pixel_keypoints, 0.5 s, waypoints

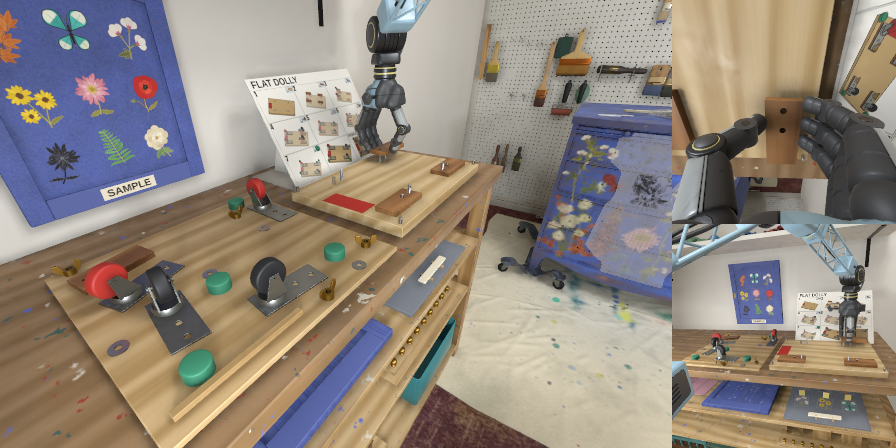R 138 -235 926, 5 88 48, -77 -28 58, 44, tips 0 -35 175, 30 31 177, 0 32 177, -30 32 178. Base. Camera 321, -4 -87 -48

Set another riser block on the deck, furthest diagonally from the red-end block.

R547323508553388512539385503t500521493i500487497m500488497r500487497 B500500500
